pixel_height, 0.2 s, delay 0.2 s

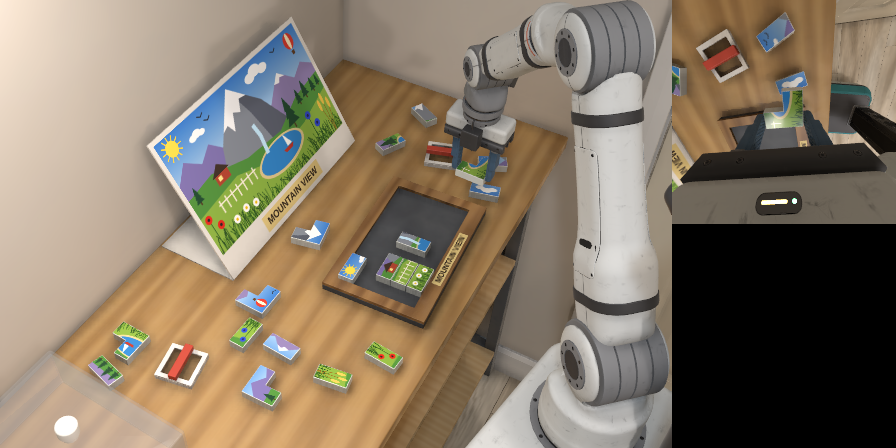R 245 1043 1126, 0 100 1, 85 0 -53, 55. Base. Camera 1136, 0 73 69, 100 0 0

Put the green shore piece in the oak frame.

R448200093499496501495 B500500500
